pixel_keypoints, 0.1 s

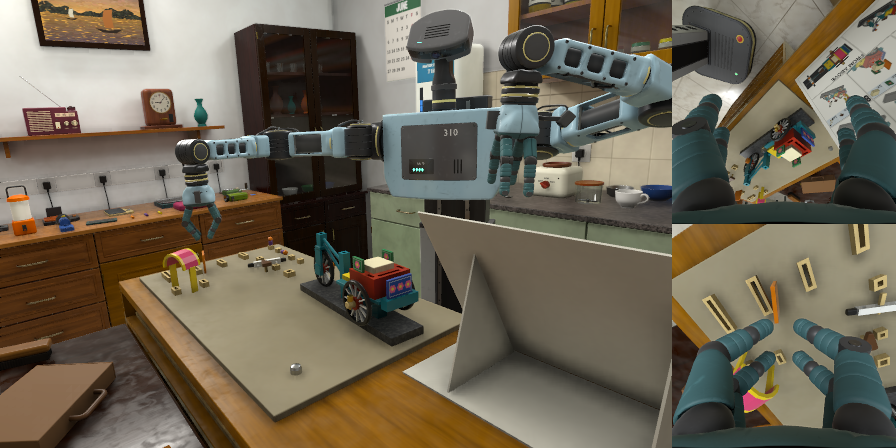R -362 25 1184, 7 97 22, 97 -12 22, 17, tips 19 -17 131, 19 16 131, -19 16 131, -19 -17 131. L 307 -73 767, -3 97 25, -18 24 -95, 112, tips 19 66 131, 19 -66 131, -19 -66 131, -19 66 131. Base. Camera 404, -6 -97 -23

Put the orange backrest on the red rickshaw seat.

R359463519356527517373524521t500500500i500500500m500500500r500500500 L679333500t500500500i500500500m500500500r500500500 B500500500
